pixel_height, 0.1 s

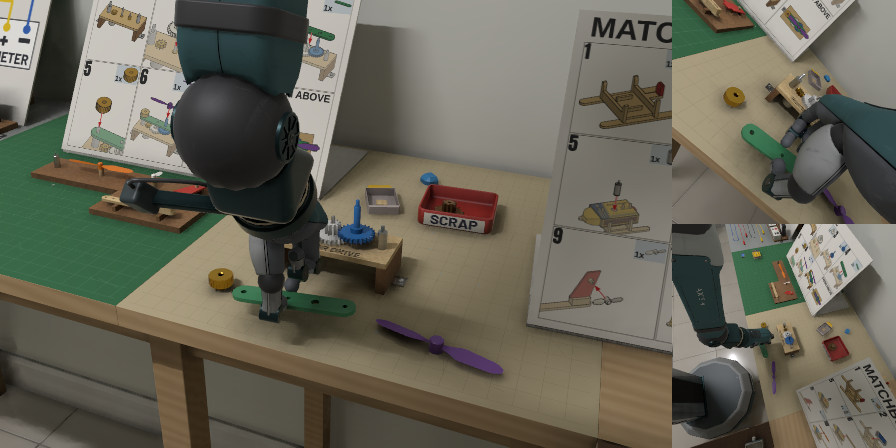R -35 344 504, 2 100 0, 32 0 95, 11, tips 17 26 106, 18 59 108, 7 45 65. Base. Camera 364, 1 46 89, 100 -2 0

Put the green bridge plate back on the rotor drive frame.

R291265058500500500496t500502499i500496498m500500500 B500500500
